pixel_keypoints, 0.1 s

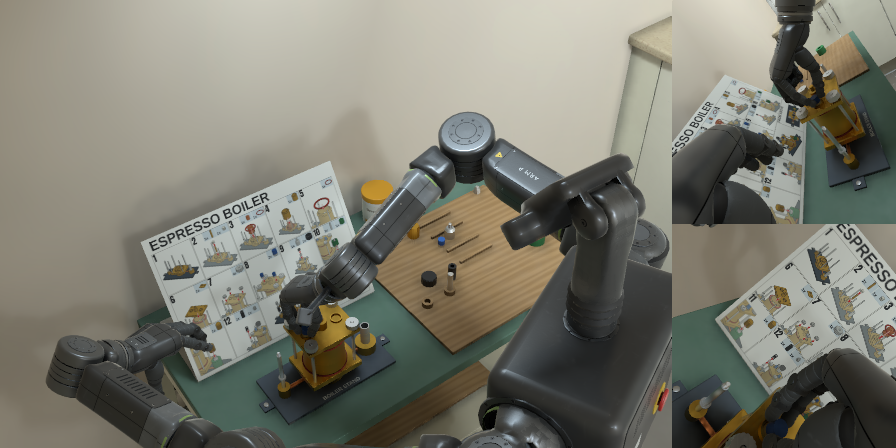R -57 188 1485, 7 72 69, -81 -36 46, 10, tips 15 32 125, 24 55 126, 7 59 126, -10 42 59, -22 41 54. L -257 247 1363, 24 57 79, -60 73 -34, 96, tips 15 12 123, 21 -106 124, 4 -106 125, -13 -107 122, -28 -104 102. Base. Camera 1281, -6 -75 -66

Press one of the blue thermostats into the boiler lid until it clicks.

R461586501475658500460646501t500499500i500503500m500503500r500500500l500500500 L317669500 B500500500
